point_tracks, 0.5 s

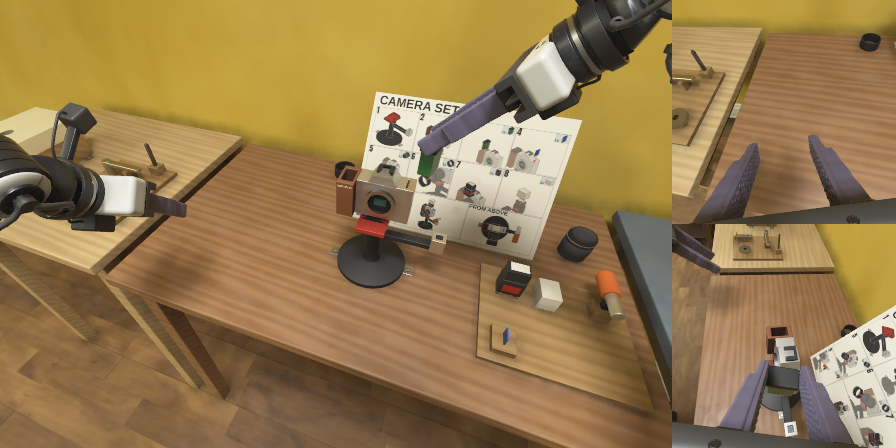R 141 -121 451, -54 28 79, 57 -57 59, 38. L -304 -25 554, 3 7 100, 100 4 -3, 61. Base. Head 3 44. Camera 557, 0 -72 -69
0: (521.2, 83.3, 0.356)
1: (427.1, 145.4, 0.433)
2: (443.1, 128.4, 0.468)
10: (107.2, 197.9, 0.435)
11: (181.6, 209.0, 0.553)
12: (135.6, 207.5, 0.556)
base: (0.000, 0.000, 0.000)
head: (0.056, 0.763)

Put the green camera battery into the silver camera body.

0: (425.5, 71.3, 0.411)
1: (360.1, 126.9, 0.490)
2: (364.7, 121.3, 0.503)
10: (107.0, 198.0, 0.435)
11: (181.7, 209.1, 0.553)
12: (135.7, 207.5, 0.556)
head: (0.054, 0.763)
